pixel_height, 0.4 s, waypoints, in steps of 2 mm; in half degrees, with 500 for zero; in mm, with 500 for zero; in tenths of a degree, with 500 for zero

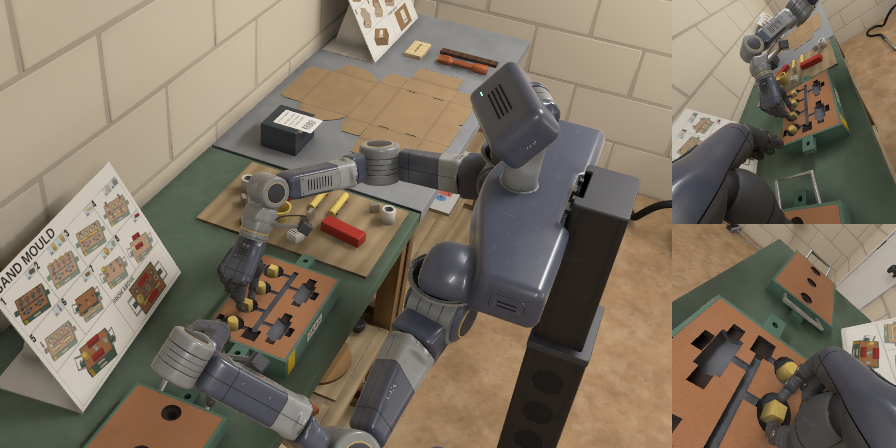R -105 1186 1248, 1 100 0, -43 1 -90, 13, tips 15 27 124, 15 65 125, 6 44 64, -10 41 57, -22 41 52. L -127 1046 934, 2 98 17, -7 17 -98, 96, tips 15 12 123, 21 -106 124, 4 -106 125, -13 -107 122, -28 -104 102. Base. Camera 2109, 4 61 79, 100 -7 0

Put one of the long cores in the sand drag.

R246292471500502500504t500497500i499503500m500499507r500499507l501498506 L216368531 B500500500
